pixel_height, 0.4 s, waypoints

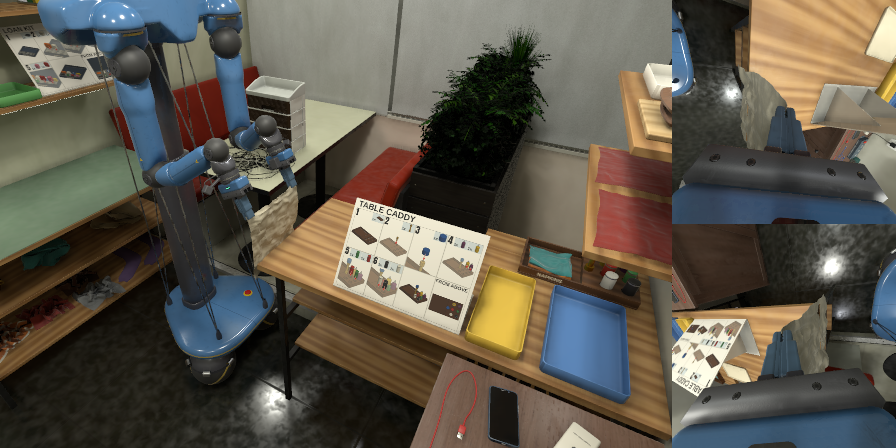R -265 702 1078, 39 89 -22, -78 45 43, 2. L -147 702 1292, 39 89 -22, 78 -45 -43, 2. Base. Camera 915, 1 56 83, 100 -2 0

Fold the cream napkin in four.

R262224193506500508498 L304191194504500509498 B500500500
